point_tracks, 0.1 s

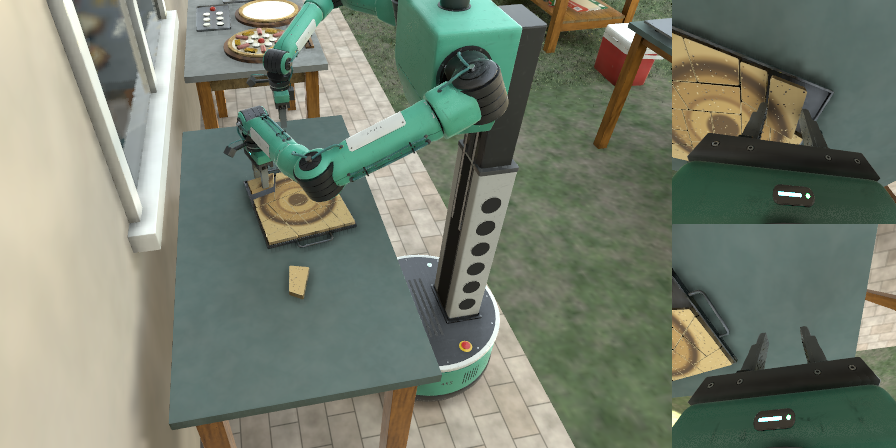R -181 -355 1779, 1 74 67, -19 -65 73, 48. L -231 -138 1612, 1 74 67, -51 -58 64, 48. Base. Camera 1039, -1 -74 -67
0: (278.9, 86.5, 1.698)
1: (282.9, 123.9, 1.754)
2: (280.6, 113.8, 1.803)
10: (256.0, 145.6, 1.531)
11: (255.7, 172.6, 1.633)
12: (264.9, 184.0, 1.590)
base: (0.000, 0.000, 0.000)

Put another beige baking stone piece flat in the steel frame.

0: (278.8, 86.3, 1.698)
1: (282.8, 123.8, 1.754)
2: (280.7, 113.7, 1.803)
10: (256.0, 145.5, 1.534)
11: (256.5, 173.3, 1.633)
12: (264.3, 183.1, 1.596)
